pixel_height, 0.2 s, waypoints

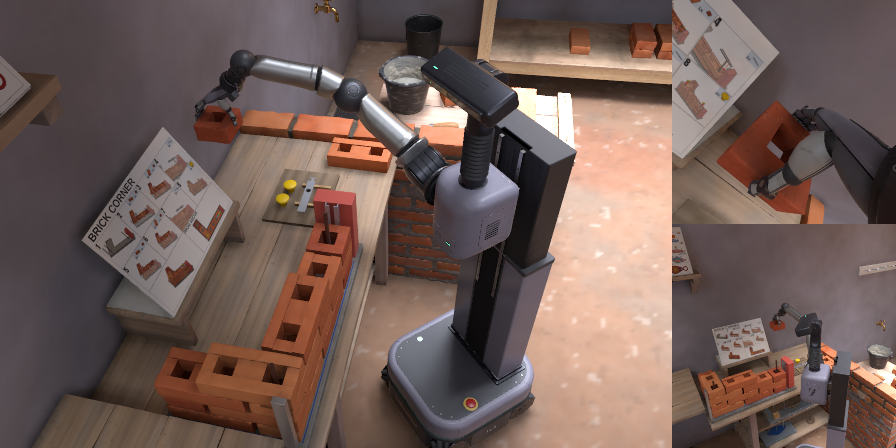R -399 969 1350, -3 99 -12, -97 0 24, 81, tips 13 -11 102, 17 99 97, 3 99 99, -11 99 96. Base. Camera 1344, -5 72 69, 100 7 0

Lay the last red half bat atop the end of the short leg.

R218120378500500500500t500526503i500488504m500491502r500496502 B540569469
